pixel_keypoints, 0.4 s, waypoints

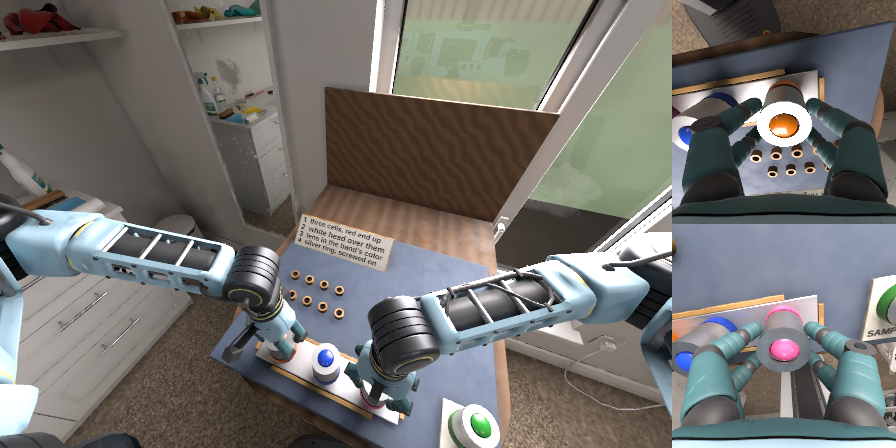R 78 290 433, 0 72 69, 86 36 -38, 43, tips 19 -30 131, 19 29 131, -19 31 131, -19 -30 131. L -117 234 488, 0 72 69, -84 -37 39, 45, tips 19 30 131, 19 -31 131, -19 -31 131, -19 31 131. Base. Camera 596, 0 -72 -69

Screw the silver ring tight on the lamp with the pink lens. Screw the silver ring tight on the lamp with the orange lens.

R551703501537713511545756490t500505500i500493499m500492499r500508499 L431626502443651508443685493t500494499i500510498m500510498r500489498 B500500500
